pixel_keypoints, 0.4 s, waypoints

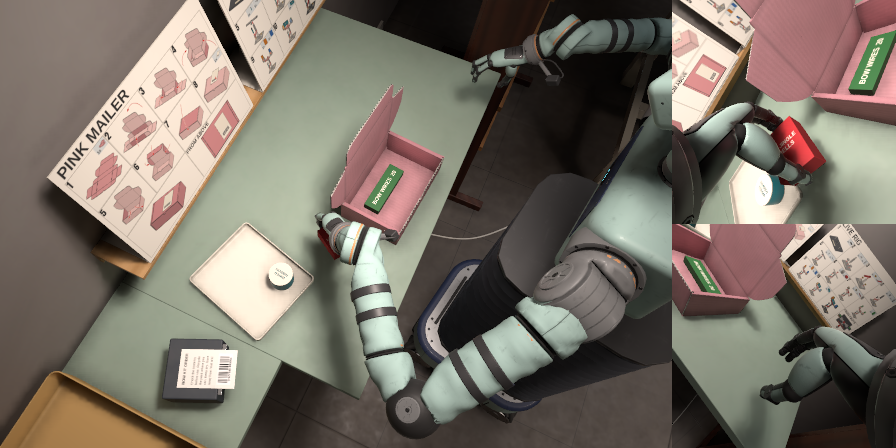R 365 -344 1278, -18 36 91, -96 -25 -9, 49, tips 13 8 104, 18 70 106, 3 70 105. L -2 29 1152, -2 40 92, 56 77 -32, 65, tips 12 2 105, 17 -76 106, 3 -76 105. Base. Camera 1178, 1 -40 -92

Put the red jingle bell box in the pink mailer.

R674235500665292500636278500t500500500i500500500m501500501 L531452520530511519526467518t500484501i500508501m500509499 B500500500
